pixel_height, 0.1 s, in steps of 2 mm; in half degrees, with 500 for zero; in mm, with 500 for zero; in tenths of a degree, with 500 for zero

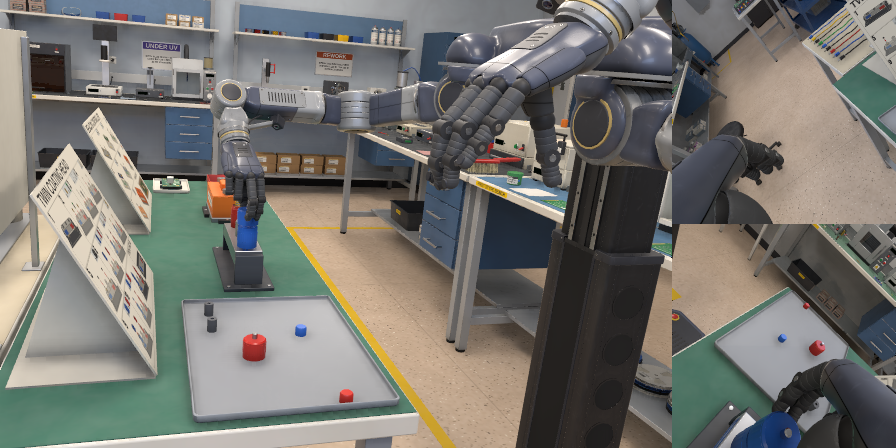R -151 304 1189, 1 100 0, 44 0 -90, 35, tips 15 21 124, 24 71 125, 6 71 125, -10 43 56, -22 42 51. L 155 87 552, 0 100 0, 96 0 27, 96, tips 15 12 123, 21 -106 124, 4 -106 125, -13 -107 122, -28 -104 102. Base. Camera 1314, 2 26 97, 100 -8 0

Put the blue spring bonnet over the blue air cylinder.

R248210504500516501485t501514497i499492498m500494498r500500500l501499501 L495173613500500500500 B500500500
